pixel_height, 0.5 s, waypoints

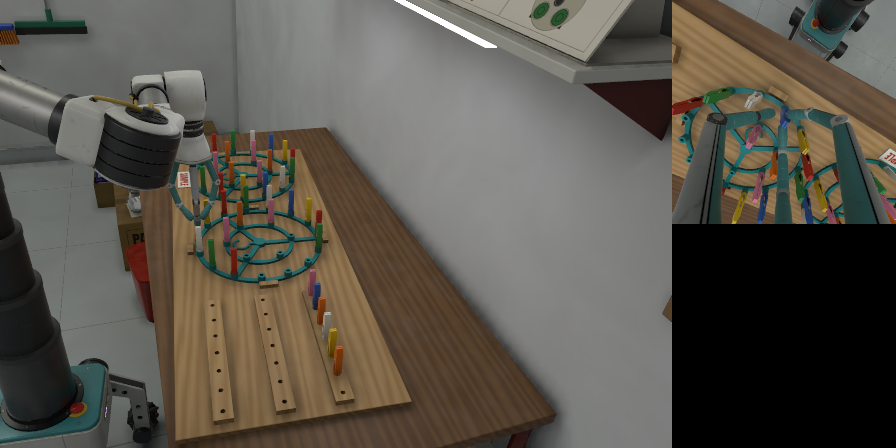R -267 685 1060, 1 100 -2, -26 3 96, 19, tips 0 -22 200, 12 5 199, -12 5 199. Base. Camera 769, 4 54 84, 100 -7 0

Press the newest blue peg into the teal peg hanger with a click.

R195206109500500500507t500501500i505504500m495504500 B500500500
